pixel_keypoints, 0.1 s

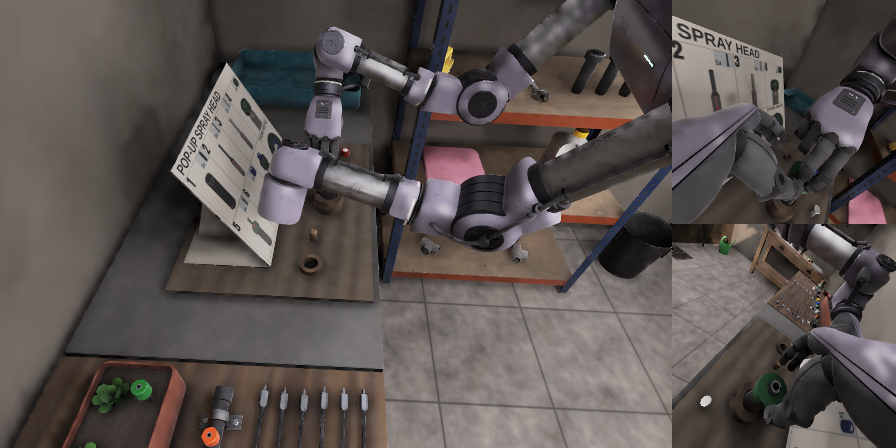R -13 -150 896, -4 68 73, -8 72 -68, 60, tips 15 9 124, 24 84 125, 5 84 125, -11 40 66, -27 37 59. L -56 -128 847, 55 -11 83, 75 50 -43, 53, tips 15 -12 125, 24 -80 126, 5 -81 125, -11 -40 66, -27 -38 59. Base. Camera 1563, 4 -68 -73

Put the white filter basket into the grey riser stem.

R495327492495381495492415490t500499501i500500500r500500500l500500499 L429398462481410467458391465t500500500i500500500m500500500r500500500l500500500 B500500500
